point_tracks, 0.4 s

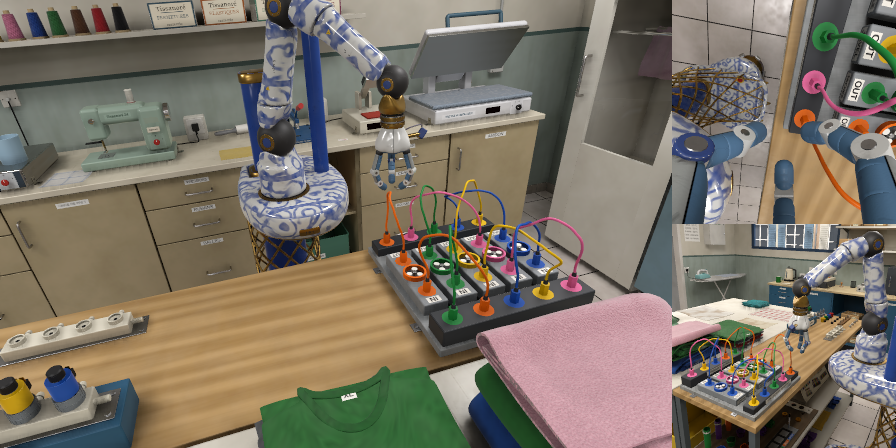R 148 -109 1043, 7 88 48, -7 48 -87, 35, tips 0 -26 147, 22 12 146, -22 13 147. Base. Camera 612, -7 -87 -48
0: (391.5, 136.6, 0.986)
1: (390.9, 177.5, 1.067)
2: (392.1, 185.7, 1.019)
3: (0.000, -0.026, 0.147)
4: (0.022, 0.012, 0.146)
5: (-0.022, 0.013, 0.147)
base: (0.000, 0.000, 0.000)

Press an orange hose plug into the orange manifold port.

0: (385.7, 110.2, 0.950)
1: (385.1, 152.6, 1.045)
2: (386.5, 164.1, 0.971)
3: (0.000, -0.042, 0.147)
4: (0.037, 0.021, 0.147)
5: (-0.037, 0.021, 0.147)
